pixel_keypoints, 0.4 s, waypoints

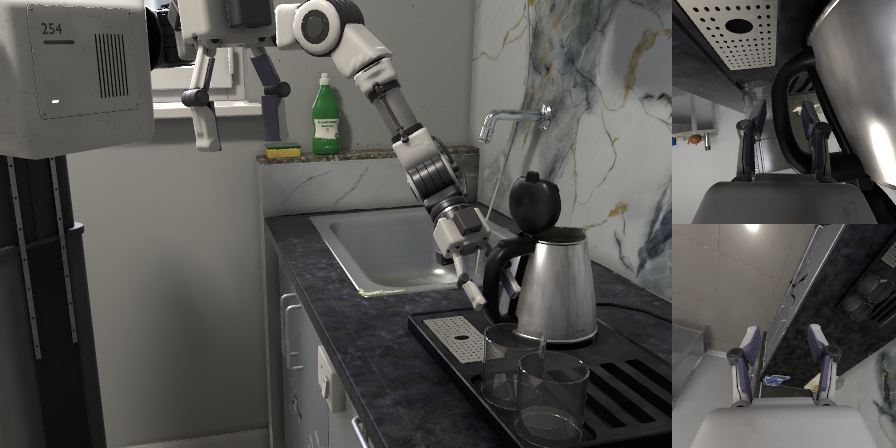R -86 -84 599, 10 97 21, 77 -21 60, 61. L 236 103 961, 35 81 -47, 93 -27 24, 46. Camera 470, -1 -96 -27

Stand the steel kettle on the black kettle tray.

R390164500370372502440357498 L609468520661555526623569516
